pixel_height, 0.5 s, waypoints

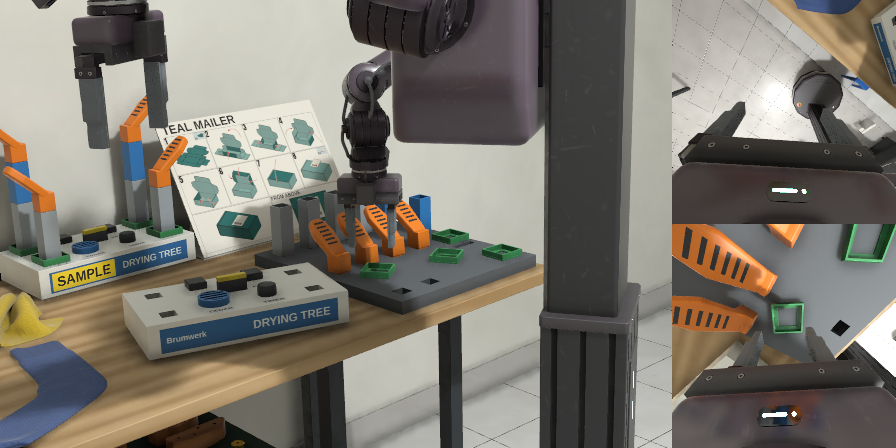R 42 525 1805, 0 100 0, 98 0 -22, 61. L -233 183 1110, 0 100 0, 36 0 93, 110. Base. Camera 616, -1 26 96, 100 4 0

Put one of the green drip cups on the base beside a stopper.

R377253063501505500500 L128126433 B500500500
